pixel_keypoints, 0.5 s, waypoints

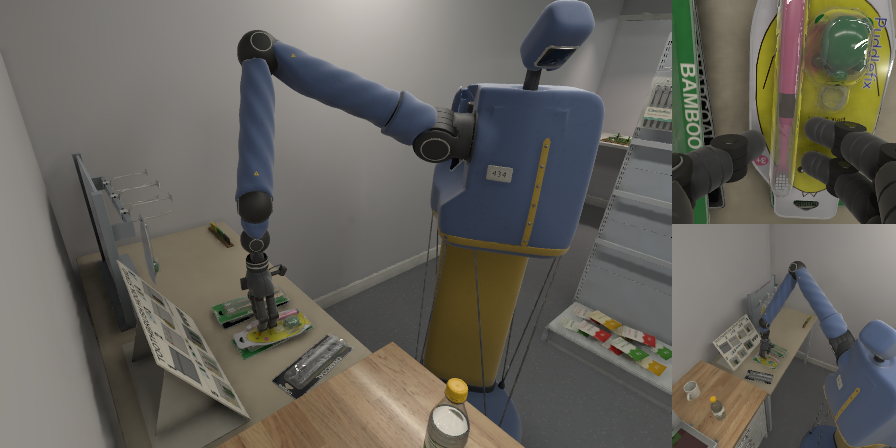R -217 278 1080, -2 91 42, 52 37 -77, 30, tips 0 -27 177, 15 26 178, -15 26 178. Base. Camera 1582, 2 -90 -43

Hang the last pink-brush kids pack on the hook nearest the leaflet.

R423589500424637490427643511t500510500i500488500m500488500 B500500500
